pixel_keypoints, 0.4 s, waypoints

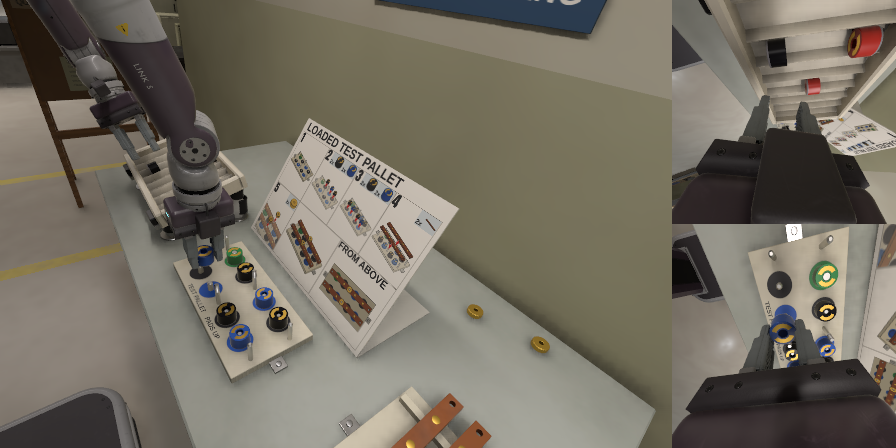R -233 56 599, -16 77 61, 80 -26 54, 32. L -453 -174 794, 38 86 33, 90 -43 9, 40. Base. Camera 514, 11 -81 -57

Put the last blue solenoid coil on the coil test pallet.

R367491541368574543380569515 L282324554322387573298402555 B500500500
